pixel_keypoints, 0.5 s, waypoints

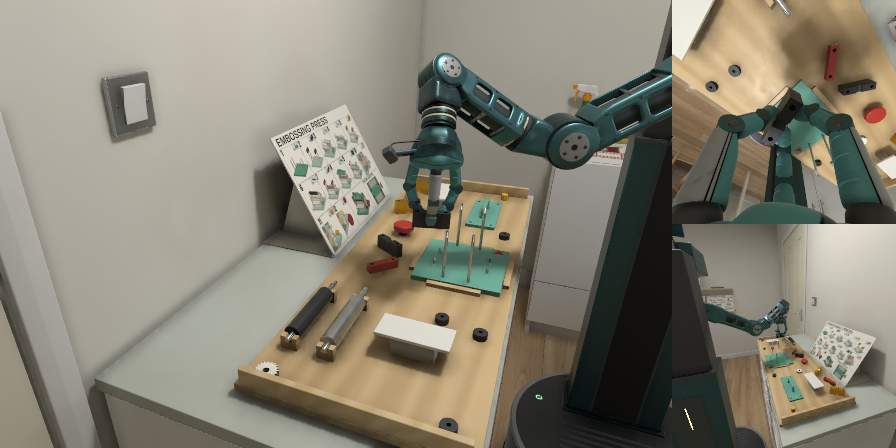R 175 -21 878, 0 91 42, 16 -41 90, 20, tips 0 -17 155, 17 10 154, -17 10 154. Base. Camera 528, -1 -91 -42

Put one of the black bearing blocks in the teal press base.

R599388499593486506593478492t500524488i487492494m513492494 B427500500
